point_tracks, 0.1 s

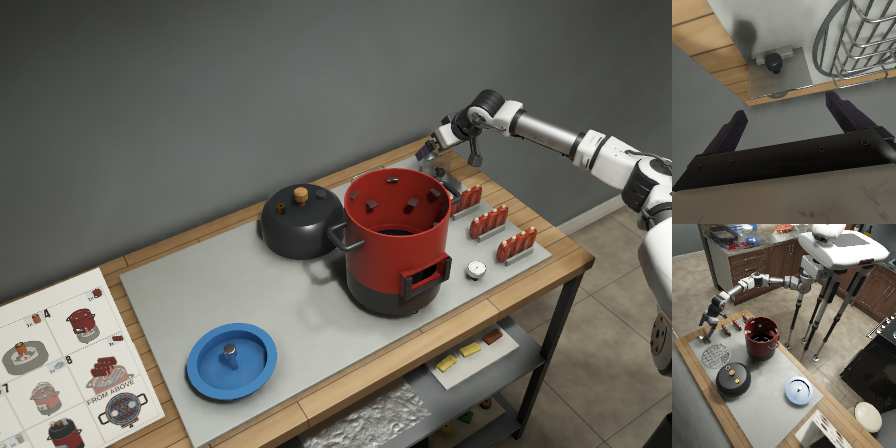R 258 -191 1429, -28 24 93, -86 38 -36, 110. Base. Camera 956, -3 -74 -68
0: (461.8, 127.5, 1.317)
1: (458.6, 138.0, 1.452)
2: (417.4, 155.2, 1.406)
base: (0.000, 0.000, 0.000)

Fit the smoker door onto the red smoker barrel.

0: (461.5, 134.5, 1.335)
1: (457.9, 144.6, 1.470)
2: (417.5, 161.6, 1.422)
